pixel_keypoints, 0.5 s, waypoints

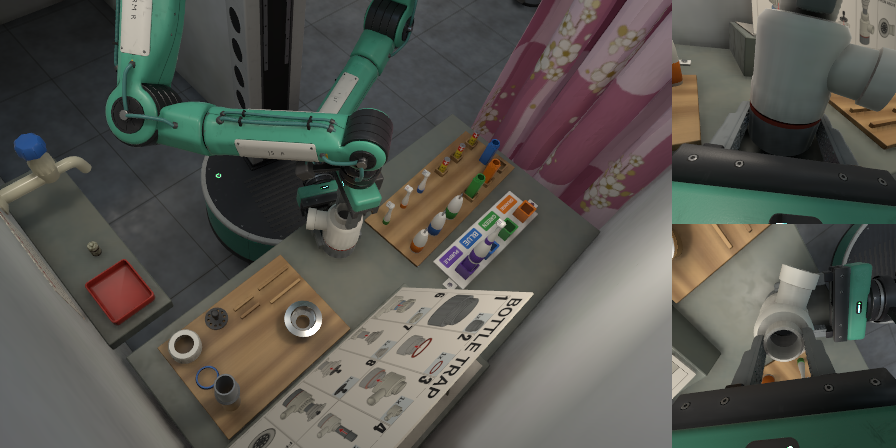R 20 -23 908, -13 50 86, -34 -83 43, 41. L 6 27 1001, 31 88 -37, -94 22 -26, 71. Base. Camera 1696, 11 -49 -86

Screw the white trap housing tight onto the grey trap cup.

R520425501521502502499460500 L484444500482526501521512499 B500500500
